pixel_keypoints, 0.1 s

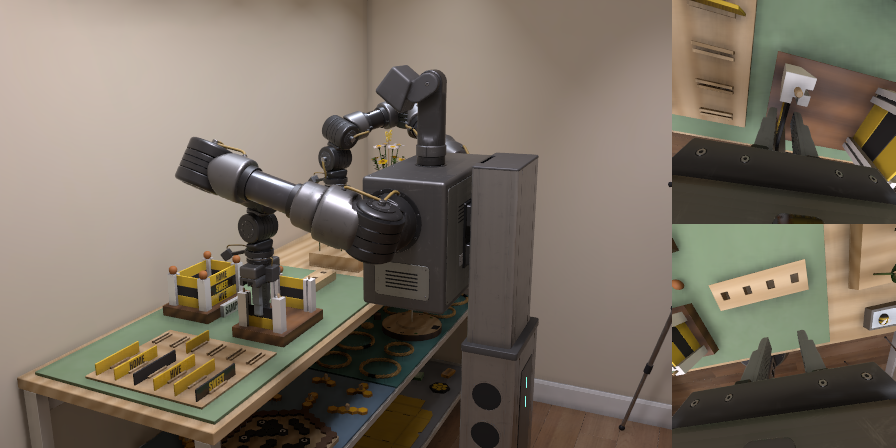R 1 14 2074, 2 97 25, 46 -23 86, 37. L -181 206 1750, 2 97 25, 46 -23 86, 21. Base. Camera 727, -2 -97 -25

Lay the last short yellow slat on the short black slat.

R499445500 L423550499430617499421625499 B500500500
